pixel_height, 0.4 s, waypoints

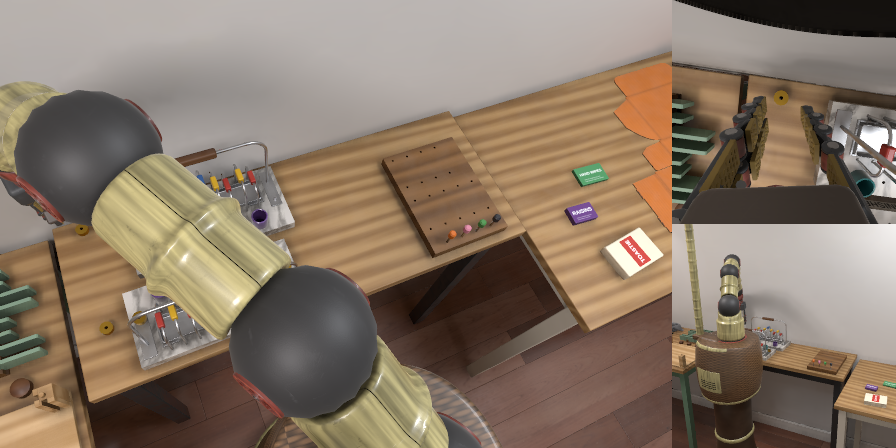R -441 902 470, -10 98 16, 83 -1 56, 38. Base. Camera 1005, 9 89 45, 99 -10 0

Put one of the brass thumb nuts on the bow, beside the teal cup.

R079226004505485504500 B500500500
